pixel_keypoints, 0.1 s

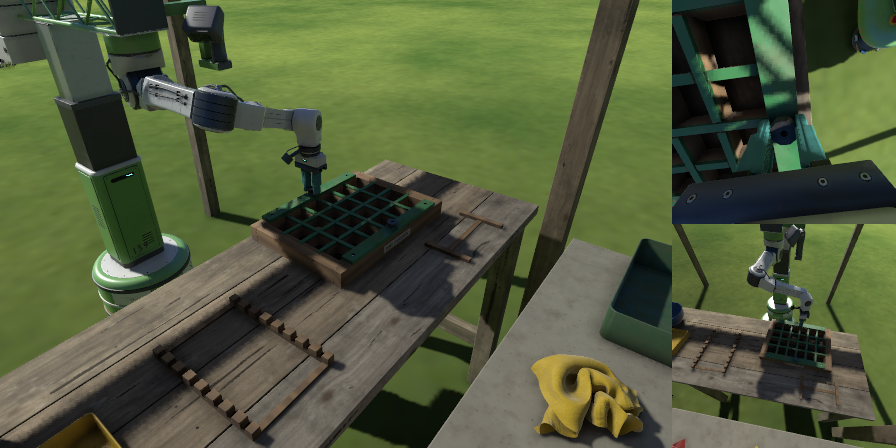R -78 -116 1447, 2 85 53, -78 -32 54, 30. Base. Camera 748, -2 -85 -53

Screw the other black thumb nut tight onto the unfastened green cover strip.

R473395500476448504475444496 B500500500
